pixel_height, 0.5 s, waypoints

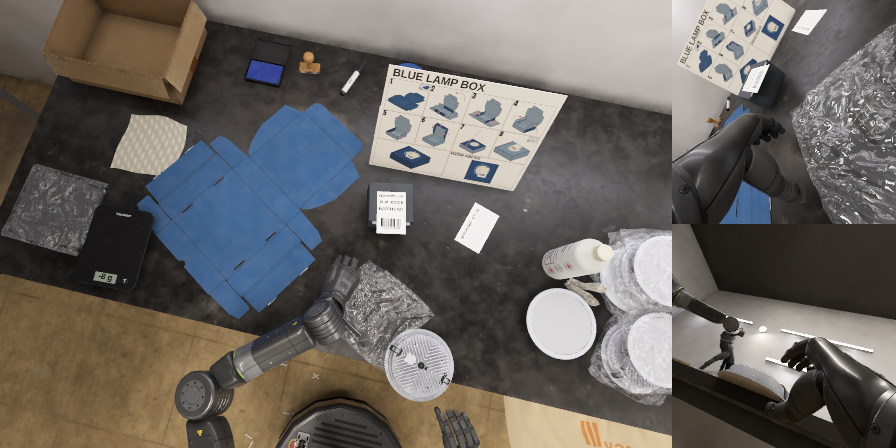R 269 1100 -234, -38 6 92, -2 -100 6, 65, tips 15 6 124, 21 87 125, 4 87 125, -12 88 122, -28 89 109. L 18 1071 93, -17 98 11, -57 0 -82, 90, tips 15 6 124, 21 -99 125, 4 -100 125, -12 -100 122, -27 -96 106. Base. Camera 1113, 0 97 23, 100 0 0

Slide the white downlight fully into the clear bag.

R429388017499500500499t500500500i500500500m500500500r500500500l500499500 L340283011500501500500t500500500i500500500m500500500r500501500l499497498 B500500500
